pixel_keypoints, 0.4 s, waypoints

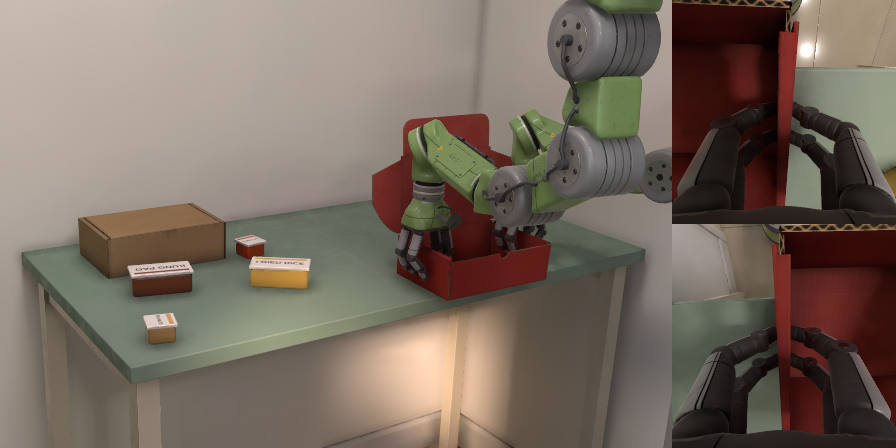R 380 57 1884, -4 96 29, -85 12 -51, 5, tips 19 -10 144, 18 10 144, -18 11 144, -18 -10 144. L 170 92 1760, -3 95 30, -85 13 -52, 5, tips 19 10 143, 18 -11 144, -18 -12 144, -18 10 143. Base. Camera 634, 3 -95 -30

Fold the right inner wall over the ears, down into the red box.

R679455505677537504670538506t500504498i500494497m500496498r500509496 L584478505577566506584564504t500495498i500507497m500504499r500494498 B500500500
